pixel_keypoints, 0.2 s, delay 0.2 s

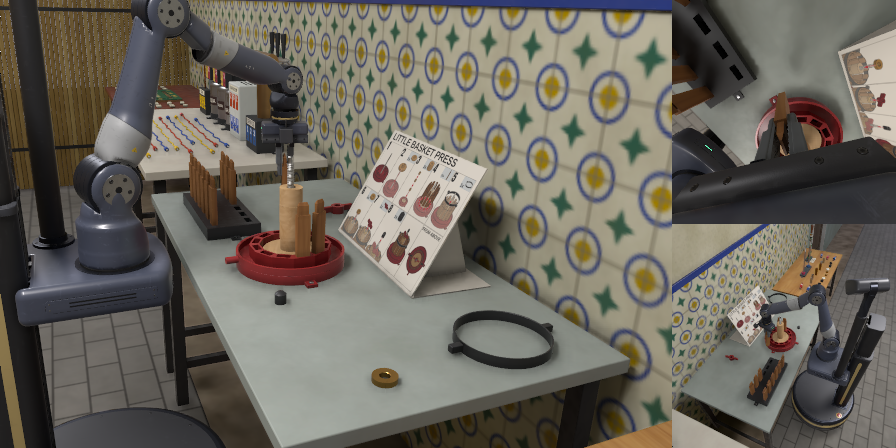R -129 -136 1578, -3 94 34, 99 -3 17, 13. Base. Camera 587, 3 -94 -33

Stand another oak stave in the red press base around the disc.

R472346451467420453477420451 B500500500
